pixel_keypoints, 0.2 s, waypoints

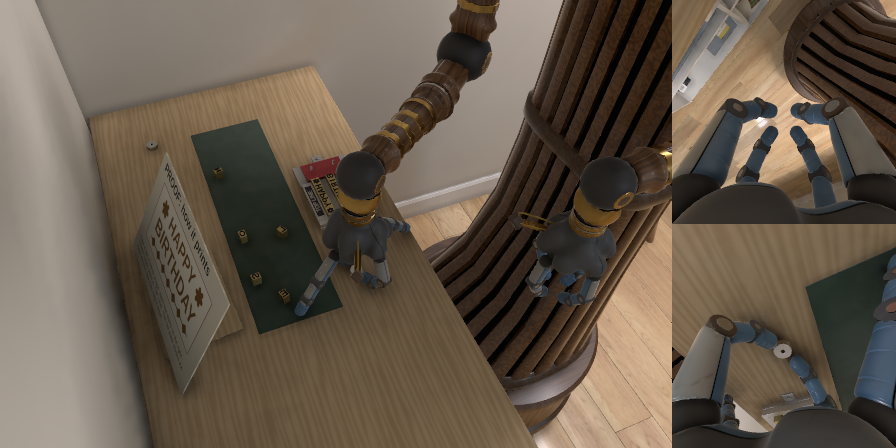R 40 95 1233, 0 62 78, -69 -57 45, 33, tips 0 -27 163, 146 0 157, 0 26 162, -146 0 158. L 416 114 1155, -1 62 78, -42 -71 57, 34, tips 0 27 179, 27 0 179, 0 -27 178, -27 0 179. Base. Camera 1844, 0 -63 -78

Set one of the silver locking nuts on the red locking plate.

R520517504529584502508557504t500501500i500500500m500501500r500500500 L736532500707570501726606499t500500500i500500500m500499500r500500499 B500500500
